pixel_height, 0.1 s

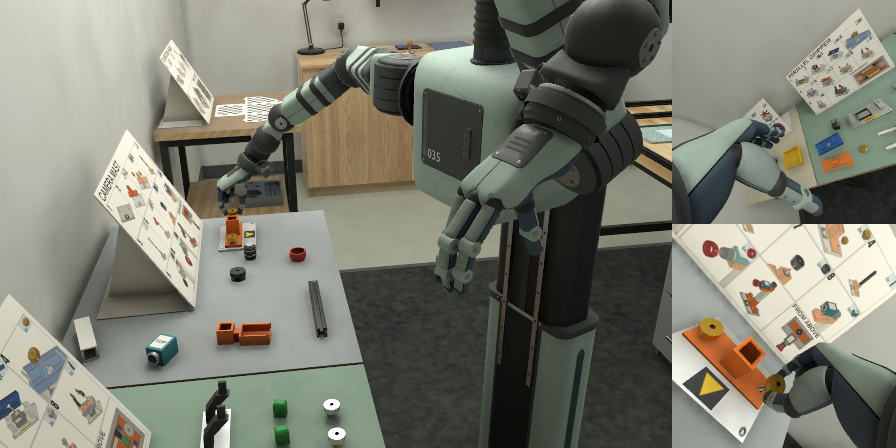R -280 659 1523, -1 100 -1, -99 -1 -12, 12, tips 12 21 104, 13 55 105, 5 37 55, -8 36 48. L 125 268 502, 0 100 0, 87 0 49, 81, tips 13 10 103, 18 -89 104, 3 -89 105, -11 -90 102. Base. Camera 710, -1 42 91, 100 3 0

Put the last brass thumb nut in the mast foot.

R231211049500500500488t501505499i500494498m500500500r500500499 L491258442 B500500500
